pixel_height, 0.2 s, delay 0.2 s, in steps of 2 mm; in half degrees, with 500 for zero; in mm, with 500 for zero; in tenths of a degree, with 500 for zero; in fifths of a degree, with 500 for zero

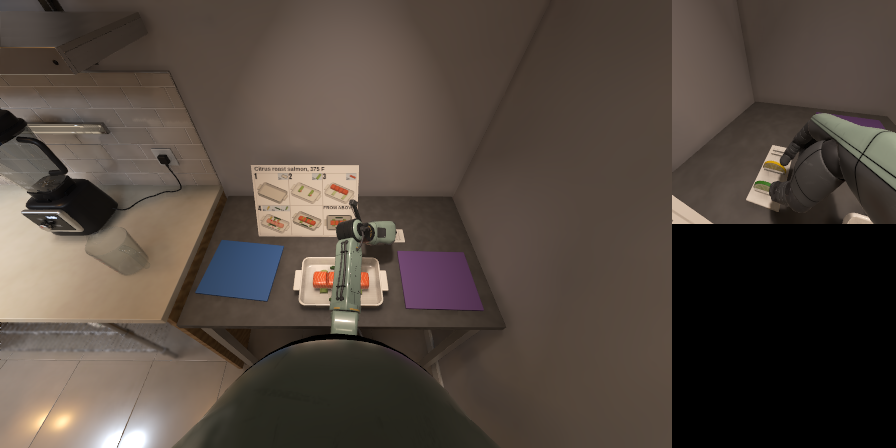R 167 768 612, 0 81 58, 100 1 -1, 16, tips 19 32 149, 20 80 150, 8 52 90, -14 48 80. Base. Head 0 50. Camera 1724, 0 77 64, 100 0 0

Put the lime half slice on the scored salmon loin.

R378231467501500499501t500500500i500500500m500500499r500500500 B500500500 E501500
